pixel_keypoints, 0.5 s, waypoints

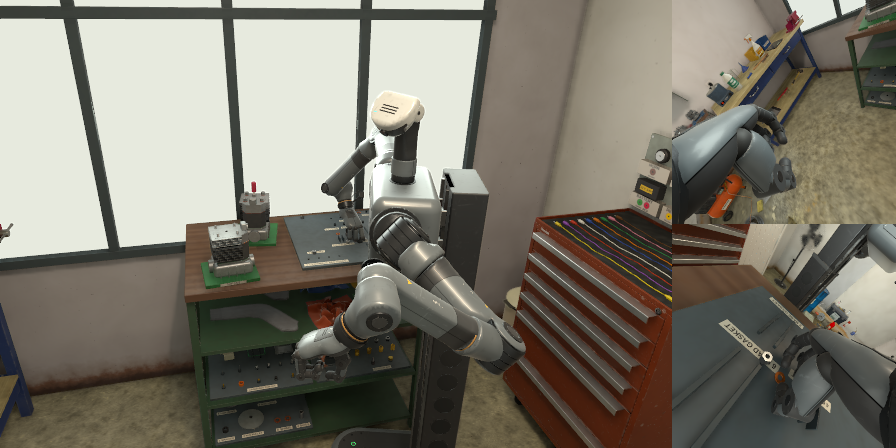R 76 69 2061, -1 90 43, 36 41 -84, 11, tips 18 27 108, 26 66 109, 6 44 75, -13 40 67. L -31 291 956, -2 90 43, 97 12 -22, 10, tips 18 -28 107, 26 -65 109, 6 -44 75, -13 -40 67. Camera 957, 2 -90 -43

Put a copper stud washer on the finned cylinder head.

R518486501516524499518527504t499500500i500500500m500500500r500500500 L483650500491731499474725500t500500500i500500500m500500500r500500500
